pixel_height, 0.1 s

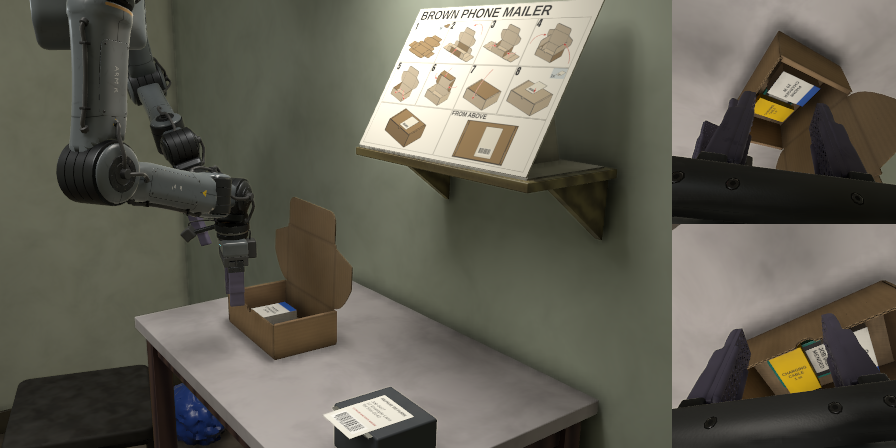R -208 501 1341, 0 100 0, -26 0 96, 65. L -268 412 1472, 34 94 -9, 59 -13 80, 50. Base. Camera 616, 0 25 97, 100 0 0

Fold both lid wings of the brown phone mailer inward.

R234293114 L221230207510515498500
